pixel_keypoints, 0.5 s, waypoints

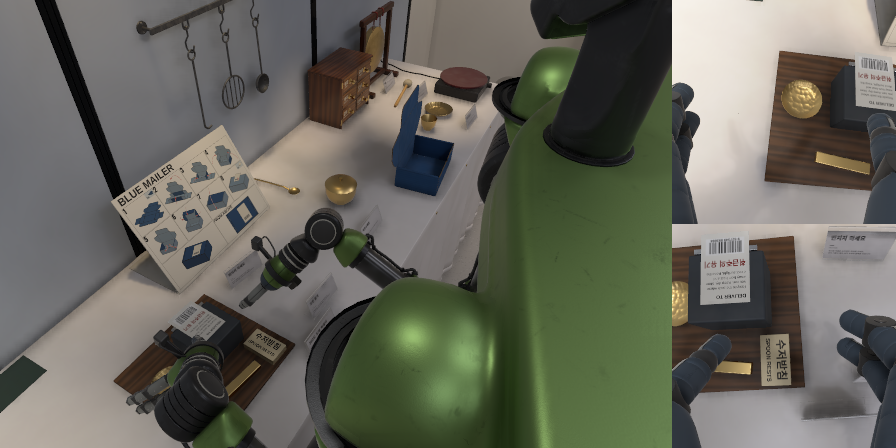R -170 141 1046, -50 42 76, 51 -57 65, 83, tips 0 -50 146, 12 50 147, -12 49 147. L -301 265 855, -63 27 73, 50 -58 64, 126, tips 0 75 146, 12 -74 146, -12 -74 147. Base. Camera 1006, 1 -74 -67

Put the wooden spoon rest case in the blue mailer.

R429587517407646521431607510t500505500i500495499m500496500 L361712500361672500303767500t500500500i500501500m500500501 B500500500
